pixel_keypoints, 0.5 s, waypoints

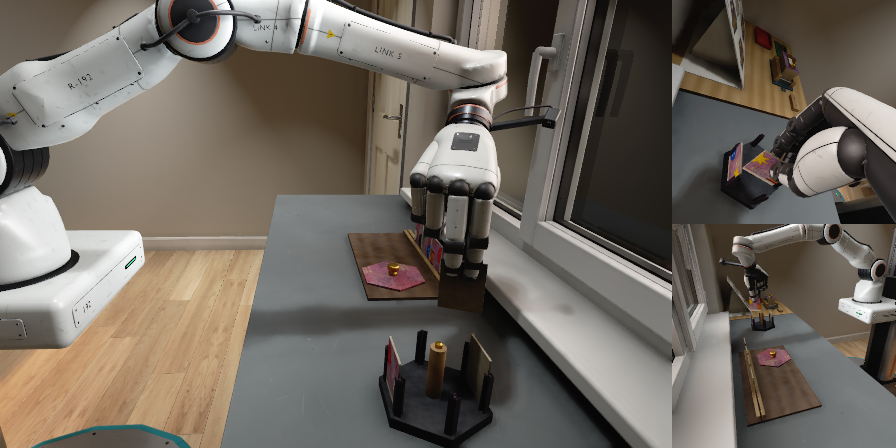R 177 55 567, -5 97 25, -36 22 -91, 0, tips 22 57 176, 33 76 178, 9 77 178, -14 61 79, -31 60 72. Base. Camera 1145, 2 -95 -32

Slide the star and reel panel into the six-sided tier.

R634440503622563503621570503t501511496i498494497m499494497r500500500l501499500 B500500500
